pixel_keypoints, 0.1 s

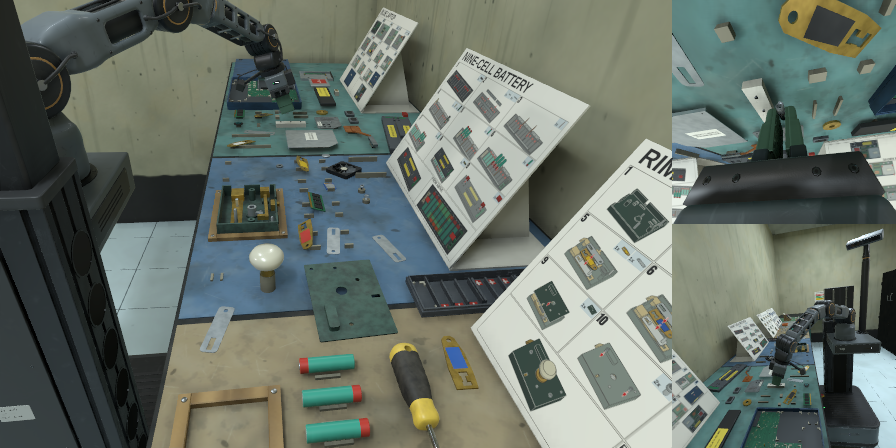R -141 -331 1277, 29 78 56, -17 -53 83, 8. Base. Camera 1225, 4 -86 -51

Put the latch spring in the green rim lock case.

R433260469448326475449321469 B500500500
